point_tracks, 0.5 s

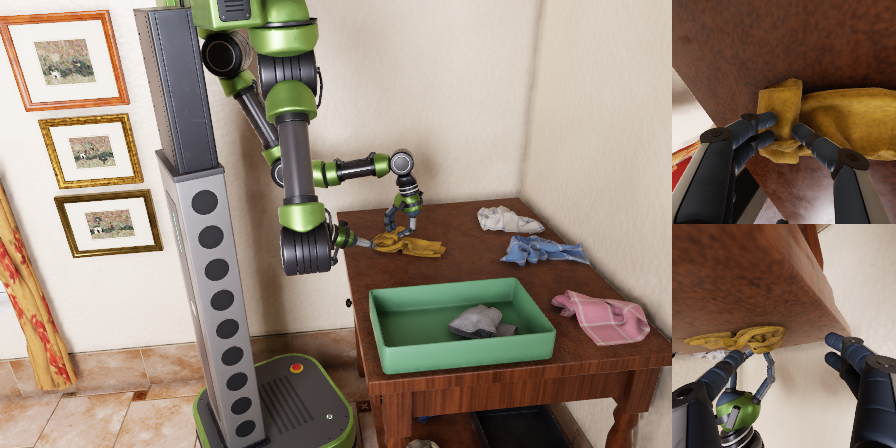R 63 56 1529, 43 16 89, -87 -17 46, 89, tips 0 -54 145, 12 52 147, -12 53 146. L 194 20 1618, -24 74 63, 73 57 -39, 18, tips 0 18 146, 12 -17 147, -12 -17 147. Base. Camera 1542, -5 -90 -43
0: (338.9, 235.8, 1.423)
1: (372.2, 244.8, 1.504)
2: (340.1, 238.1, 1.554)
3: (0.000, -0.054, 0.145)
4: (0.012, 0.052, 0.147)
5: (-0.012, 0.053, 0.146)
10: (407.9, 200.6, 1.542)
11: (399.9, 232.6, 1.611)
12: (390.9, 225.8, 1.626)
13: (0.000, 0.018, 0.146)
14: (0.012, -0.017, 0.147)
15: (-0.012, -0.017, 0.147)
base: (0.000, 0.000, 0.000)

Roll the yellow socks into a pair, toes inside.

0: (339.0, 235.8, 1.423)
1: (372.3, 244.8, 1.504)
2: (340.2, 238.1, 1.554)
3: (0.000, -0.054, 0.146)
4: (0.012, 0.053, 0.147)
5: (-0.012, 0.053, 0.147)
10: (401.3, 196.2, 1.552)
11: (403.1, 232.2, 1.601)
12: (390.8, 226.7, 1.627)
13: (0.000, 0.023, 0.146)
14: (0.012, -0.022, 0.147)
15: (-0.012, -0.021, 0.147)
